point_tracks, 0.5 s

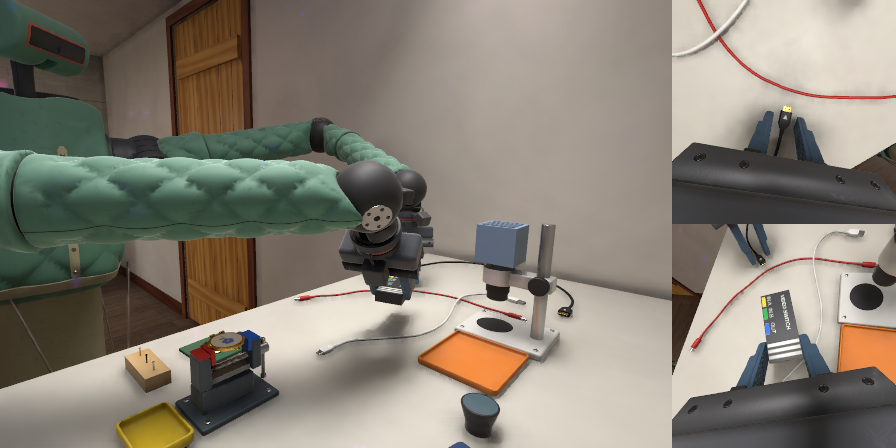R 90 106 587, 25 67 70, 91 8 -40, 43. L 163 125 827, -2 100 -5, -100 -2 2, 30. Camera 1090, 1 -99 -16
0: (377.6, 241.3, 0.503)
1: (371.4, 284.9, 0.600)
2: (409.2, 290.7, 0.574)
10: (406.1, 225.4, 0.833)
11: (394.9, 277.4, 0.827)
12: (416.7, 277.8, 0.826)

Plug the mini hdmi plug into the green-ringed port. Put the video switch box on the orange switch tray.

0: (377.3, 240.9, 0.503)
1: (374.1, 285.0, 0.598)
2: (405.9, 289.9, 0.576)
10: (405.8, 226.7, 0.833)
11: (401.0, 278.8, 0.827)
12: (409.7, 279.0, 0.827)
